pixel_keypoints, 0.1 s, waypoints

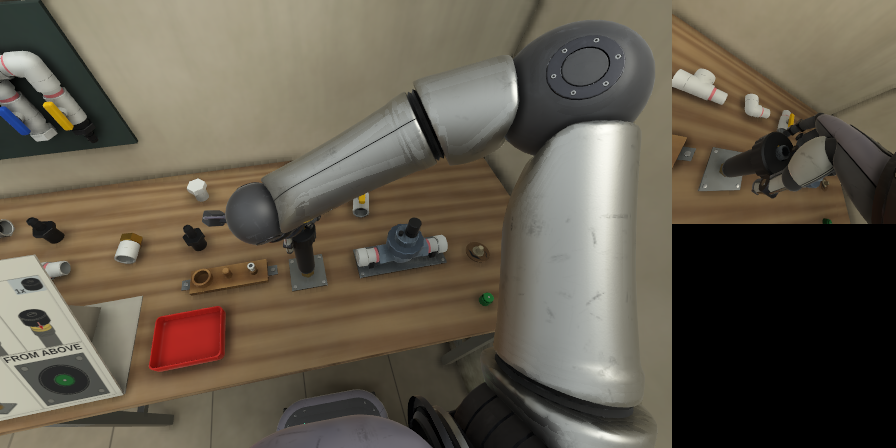R -66 11 532, 0 57 82, 36 -77 53, 47, tips 12 -1 105, 13 80 105, 6 36 62, -9 34 56. Base. Head -9 55. Camera 623, 0 -57 -82

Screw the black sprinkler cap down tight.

R455442496473525506455492490t500501500i500498500m500500500r500500500 B500500500 E501498
